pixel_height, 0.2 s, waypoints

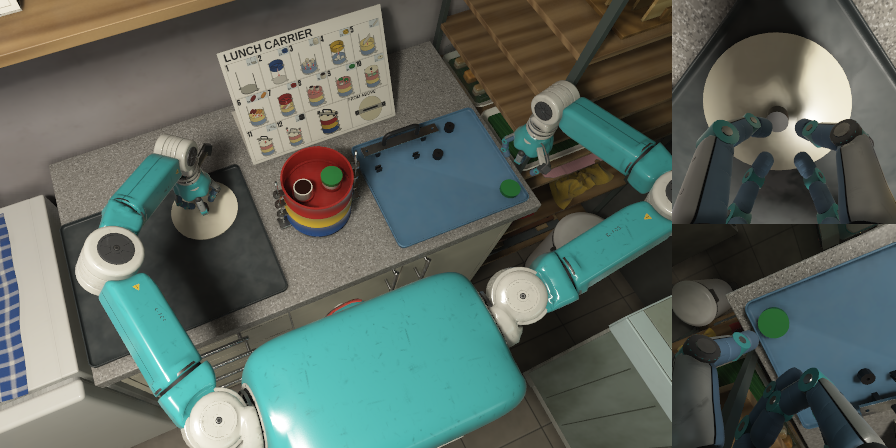R 437 1017 658, 0 100 0, -72 0 69, 58, tips 0 -37 123, -17 0 77, 0 35 123, 10 0 102. L -325 1088 589, 0 100 1, 91 -1 41, 31, tips 0 22 123, 23 0 123, 0 -23 123, -22 0 123. Base. Camera 1156, 0 90 44, 100 0 0

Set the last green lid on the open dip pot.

R518171090501499500501t500499500i500500501m500500500r502500499 L200201067500500500499t500500499i501500499m500500500r500500500
